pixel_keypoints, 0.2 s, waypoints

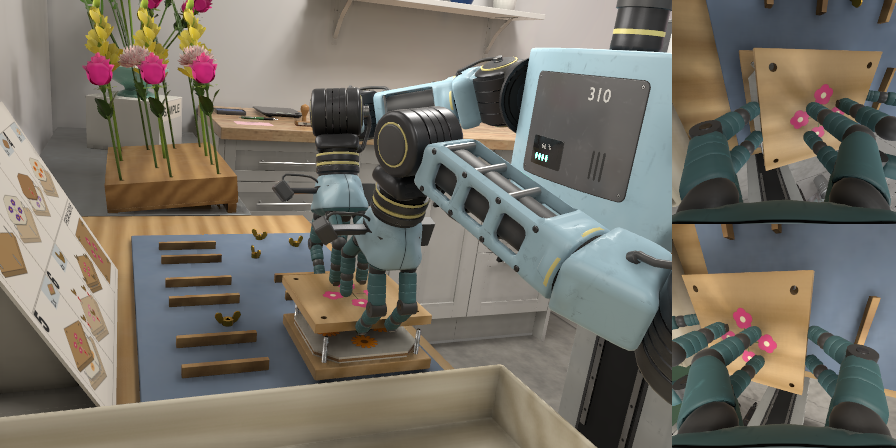R 6 67 810, 2 100 -2, -34 2 94, 46, tips 19 -31 131, 19 31 131, -19 31 131, -19 -31 131. L 40 96 715, -19 81 55, -29 -59 76, 46, tips 19 31 131, 19 -32 131, -19 -32 131, -19 31 131. Base. Camera 376, 9 -96 -28

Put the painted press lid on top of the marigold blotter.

R506445483515579489501576473t500500500i500490498m500489499r500500500 L561503484529602479543646495t500500500i500511498m500510498r500500500 B500500500
